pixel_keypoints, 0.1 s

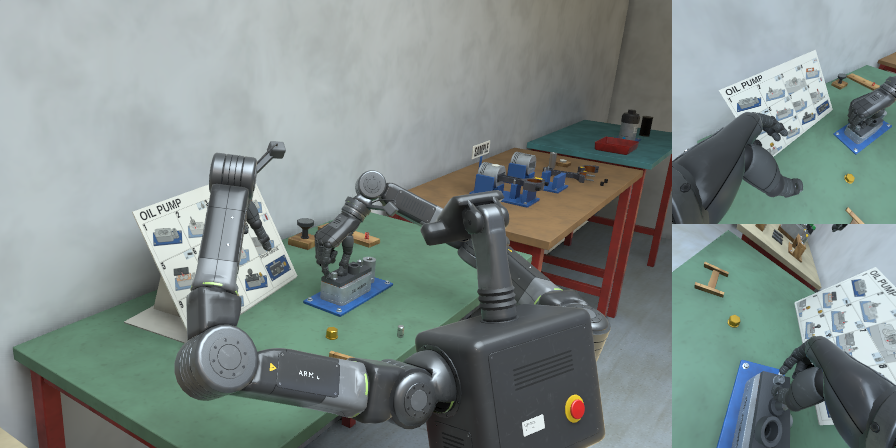R -4 114 1588, -5 95 32, -81 15 -57, 9, tips 16 30 124, 16 65 125, 6 44 74, -10 40 66, -21 39 59. L -159 26 1281, 34 72 60, 66 27 -70, 70, tips 15 -4 125, 24 -89 126, 6 -89 126, -10 -40 66, -22 -39 60. Base. Camera 714, 5 -94 -33

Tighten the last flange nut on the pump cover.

R500499500503569502491573498t499500500i500500500m500500501r500500500l501500501 L389448500431530498402508502t500501500i500500500m500500500r500500500l501499500 B500500500
